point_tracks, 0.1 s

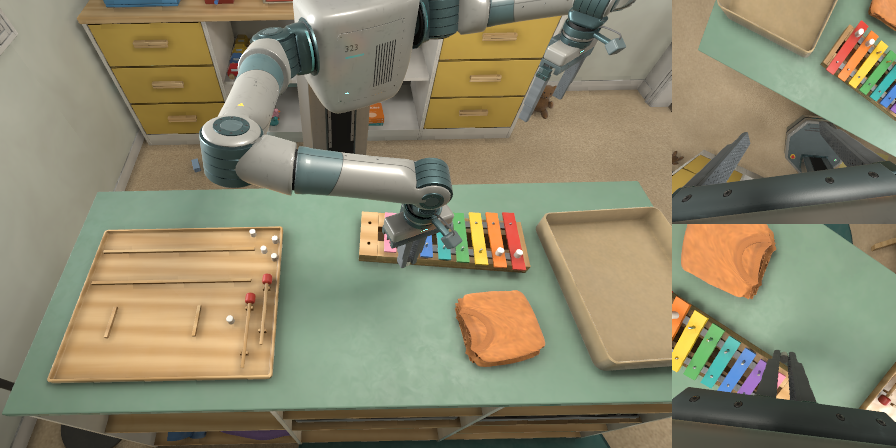R 160 79 873, 0 57 82, -93 30 -21, 15. L 517 -300 970, 1 57 82, -79 51 -34, 128. Base. Camera 1658, -1 -57 -82
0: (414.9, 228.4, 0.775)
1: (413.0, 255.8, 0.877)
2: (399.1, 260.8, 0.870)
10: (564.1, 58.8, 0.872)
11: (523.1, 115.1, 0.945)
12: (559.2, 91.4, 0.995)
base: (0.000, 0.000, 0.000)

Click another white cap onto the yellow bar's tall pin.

0: (447.2, 219.7, 0.784)
1: (440.8, 248.2, 0.886)
2: (429.6, 252.3, 0.880)
10: (564.2, 58.9, 0.872)
11: (523.1, 115.2, 0.945)
12: (559.3, 91.5, 0.996)
